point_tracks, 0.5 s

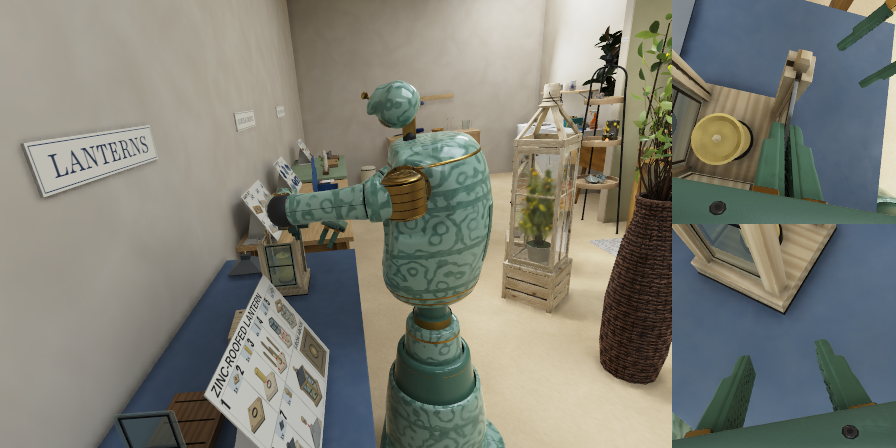R -46 85 1558, -42 90 -13, -64 -19 74, 52. L -150 48 1404, 9 63 77, 100 -9 -4, 3. Base. Camera 689, -10 -94 -33
0: (335.9, 217.6, 1.573)
1: (329.5, 244.8, 1.531)
2: (319.1, 240.8, 1.585)
10: (290.5, 215.4, 1.311)
11: (299.0, 235.2, 1.403)
12: (293.2, 235.8, 1.404)
base: (0.000, 0.000, 0.000)

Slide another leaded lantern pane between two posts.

0: (335.9, 217.6, 1.573)
1: (329.5, 244.8, 1.531)
2: (319.1, 240.9, 1.584)
10: (290.4, 215.6, 1.312)
11: (302.9, 235.0, 1.404)
12: (289.3, 236.2, 1.406)
